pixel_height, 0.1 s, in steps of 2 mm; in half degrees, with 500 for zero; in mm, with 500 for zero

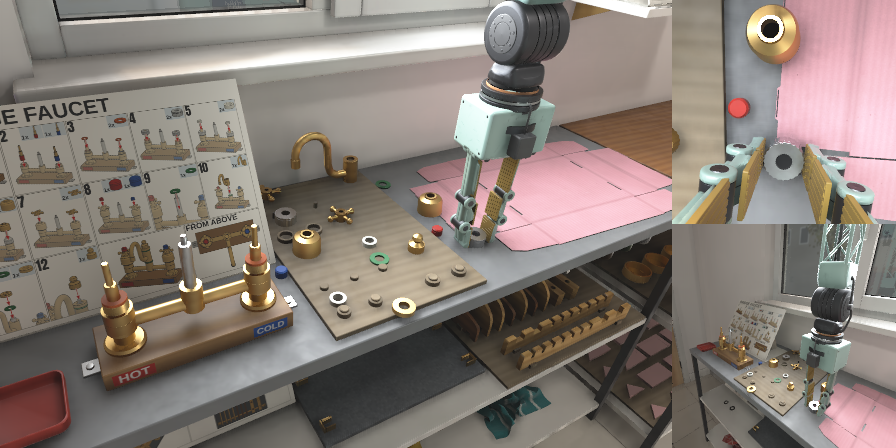R 275 495 730, 0 100 0, 93 0 36, 41. Camera 1303, 3 56 83, 100 -5 0

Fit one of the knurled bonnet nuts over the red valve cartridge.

R475229404500500500489
